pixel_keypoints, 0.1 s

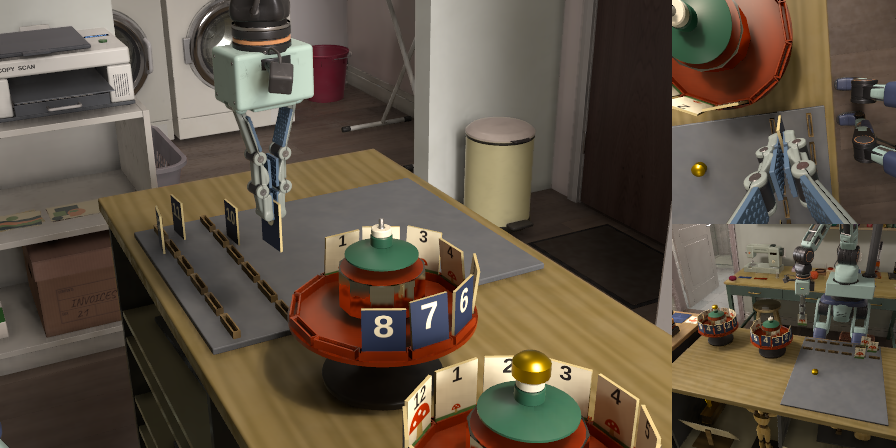R -76 -26 1051, 2 91 41, -84 23 -49, 2. Base. Camera 582, -3 -91 -40

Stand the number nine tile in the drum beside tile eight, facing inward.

R439322454450474455437480455 B500500500
